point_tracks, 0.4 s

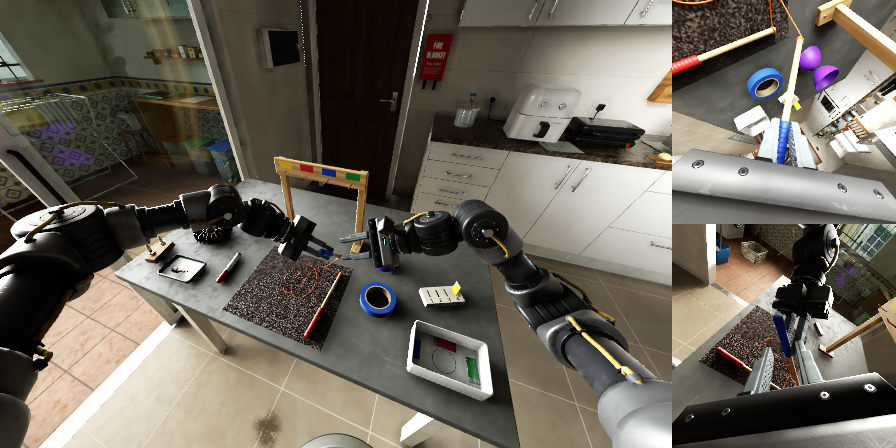R 26 62 558, -86 21 47, -12 -97 22, 31. L -26 79 626, 80 46 39, 47 -88 7, 14. Base. Camera 663, 0 -76 -65
0: (392.7, 239.6, 0.501)
1: (346.9, 258.2, 0.552)
2: (344.3, 237.8, 0.564)
10: (288.1, 232.5, 0.579)
11: (328.8, 245.9, 0.628)
12: (322.9, 256.9, 0.625)
base: (0.000, 0.000, 0.000)

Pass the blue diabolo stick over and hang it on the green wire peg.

0: (372.2, 243.8, 0.525)
1: (329.9, 261.2, 0.576)
2: (327.8, 241.4, 0.587)
10: (288.1, 232.4, 0.579)
11: (327.5, 248.1, 0.627)
12: (324.1, 254.6, 0.626)
base: (0.000, 0.000, 0.001)
